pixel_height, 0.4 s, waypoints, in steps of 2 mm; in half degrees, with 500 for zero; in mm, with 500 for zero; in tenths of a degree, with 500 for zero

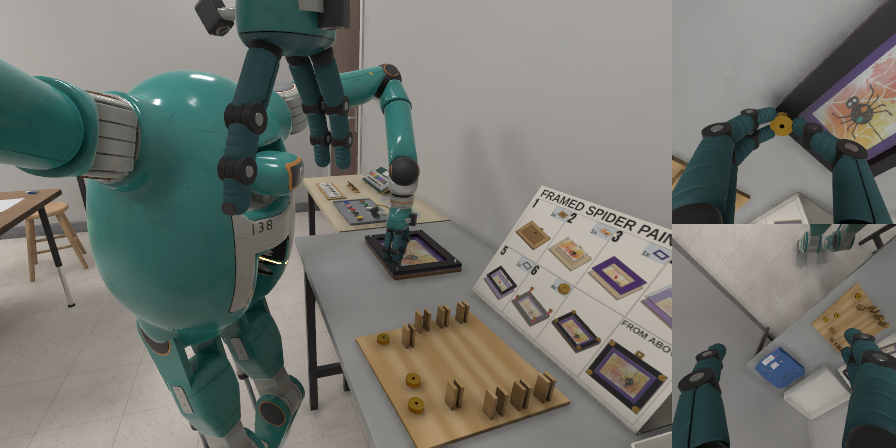R -35 70 302, 0 100 0, 42 0 91, 126, tips 0 -75 146, 12 74 147, -12 74 147. L 160 447 883, -2 100 -2, 56 2 83, 16, tips 0 17 145, 12 -16 146, -12 -17 146. Base. Camera 1264, 0 37 93, 100 1 0

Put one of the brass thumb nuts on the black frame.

R293168597i500500500m500500500 L396259405500500500486t500484493i500512496m500513495 B500500500
